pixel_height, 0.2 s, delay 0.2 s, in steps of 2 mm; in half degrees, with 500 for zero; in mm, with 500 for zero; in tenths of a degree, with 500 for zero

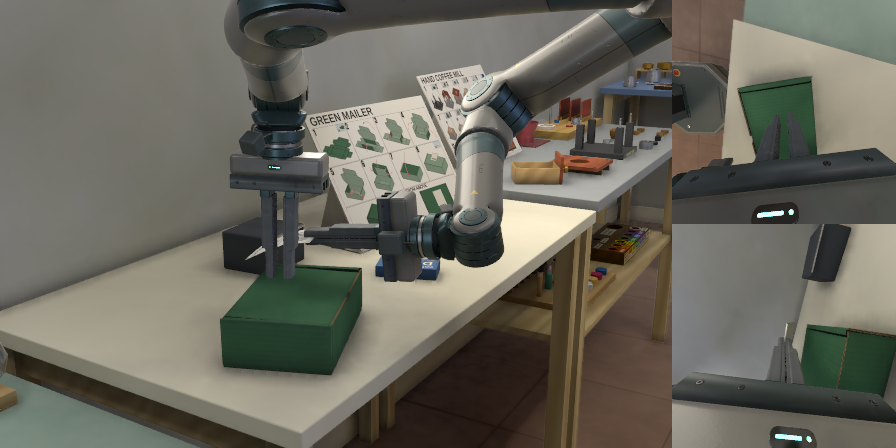R -40 361 1210, -92 9 38, 9 100 -2, 0. L -84 371 1083, -3 100 1, -98 -3 21, 14. Base. Camera 1278, 0 27 96, 100 2 0

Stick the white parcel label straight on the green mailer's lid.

R320251456499493498500 L279268454 B500500500
